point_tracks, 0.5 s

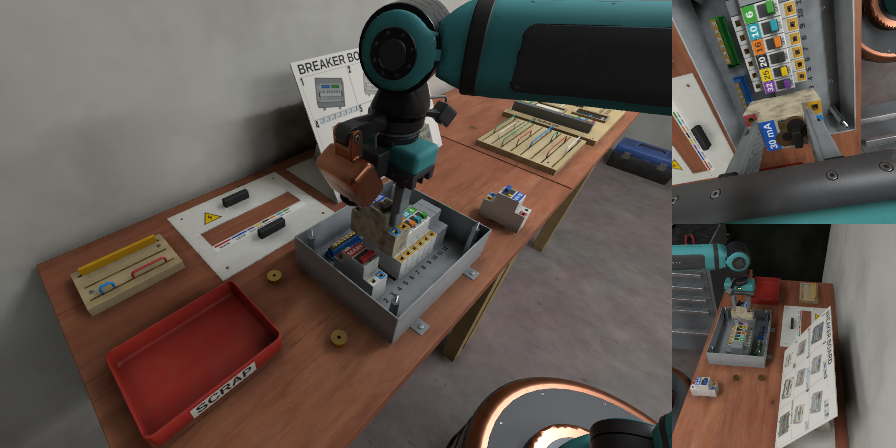R 69 -23 505, -3 75 66, 70 49 -53, 44. Base. Camera 460, 3 -75 -66
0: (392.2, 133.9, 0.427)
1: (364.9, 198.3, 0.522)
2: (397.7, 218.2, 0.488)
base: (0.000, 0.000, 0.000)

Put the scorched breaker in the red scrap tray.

0: (341.2, 132.9, 0.380)
1: (323.7, 205.5, 0.473)
2: (351.5, 224.4, 0.445)
